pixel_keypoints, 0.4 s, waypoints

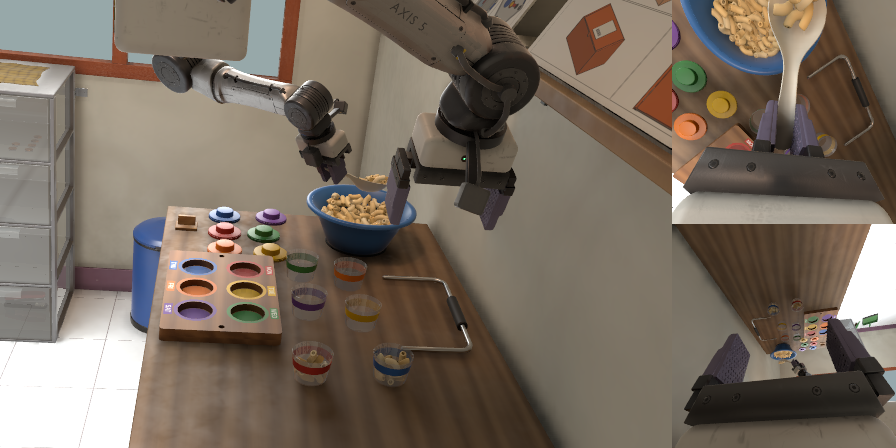R 113 -17 858, -18 74 65, -98 -6 -20, 94. L -5 -105 1654, 28 71 65, 78 23 -58, 18. Base. Camera 775, 13 -91 -39

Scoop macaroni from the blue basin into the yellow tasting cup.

R636336500 L475361483496433484489431478
